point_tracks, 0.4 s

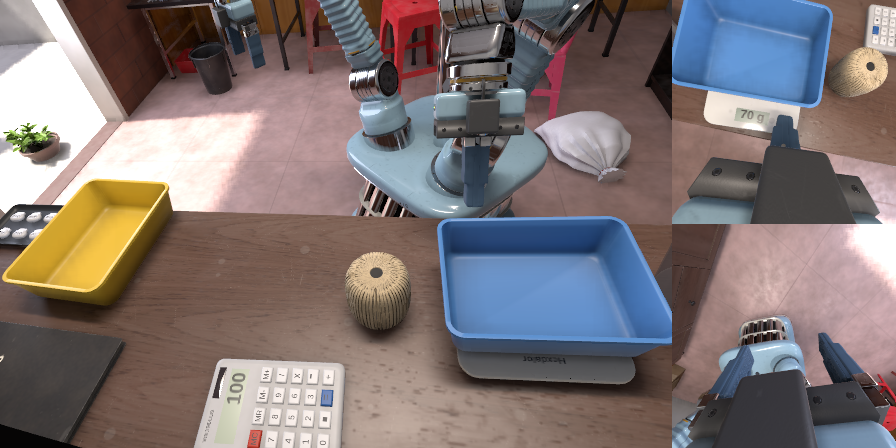R -206 -397 967, 13 67 73, -58 -54 61, 94. L 170 -35 511, 6 96 28, -99 1 16, 0. Camera 447, -13 -68 -73
0: (231.2, -1.3, 0.879)
1: (258.5, 61.0, 0.932)
2: (236.5, 46.6, 1.001)
10: (476.6, 92.9, 0.477)
11: (464.2, 194.5, 0.513)
12: (481.0, 194.2, 0.510)

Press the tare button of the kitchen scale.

0: (231.3, -1.3, 0.879)
1: (258.6, 61.0, 0.932)
2: (236.5, 46.6, 1.001)
10: (476.6, 96.9, 0.480)
11: (464.1, 197.5, 0.517)
12: (480.7, 197.2, 0.514)
